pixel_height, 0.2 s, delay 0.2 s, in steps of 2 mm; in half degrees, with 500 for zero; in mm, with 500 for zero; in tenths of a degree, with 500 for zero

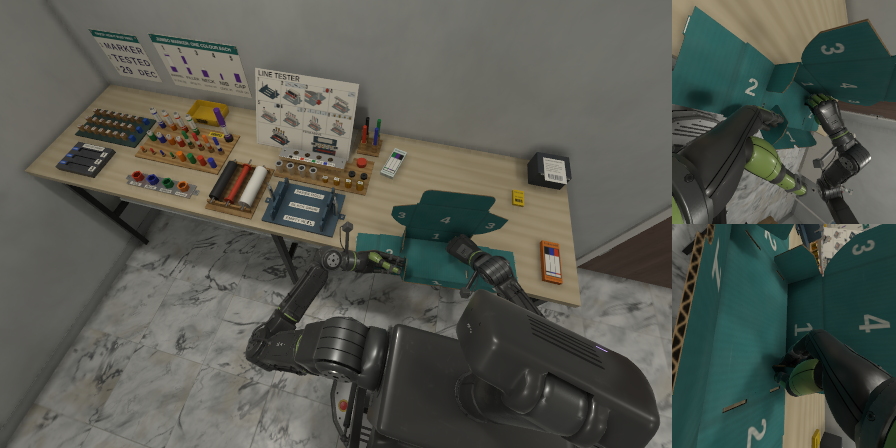R 406 965 430, 36 85 38, -73 0 68, 0, tips 15 39 124, 19 50 123, 5 51 125, -12 50 122, -27 50 109. L 177 865 340, 93 -5 -37, -27 -78 -57, 96, tips 15 12 123, 21 -106 124, 4 -106 125, -12 -106 122, -28 -103 103. Base. Camera 1783, -2 87 49, 100 2 0

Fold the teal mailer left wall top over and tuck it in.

R456254400497501500500t505534482i501485493m499492495r501496498l501499500 L388268454488481495499t500500500i500500500m500500500r500499500l500499499 B500500500
